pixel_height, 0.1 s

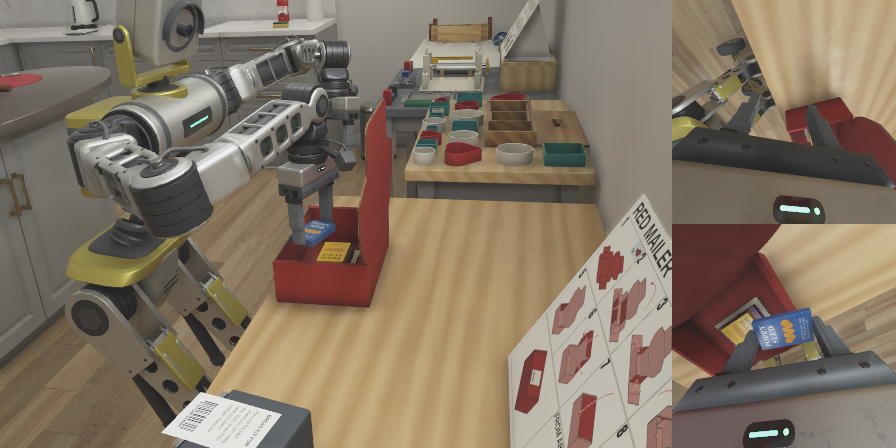R -61 430 977, 0 100 0, -51 0 -86, 74. L -25 419 1356, -4 98 -20, 75 -10 -65, 64. Base. Camera 570, -2 40 92, 100 5 0

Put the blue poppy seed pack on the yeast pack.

R322213138500476500496 L334152151500500500500 B500500500
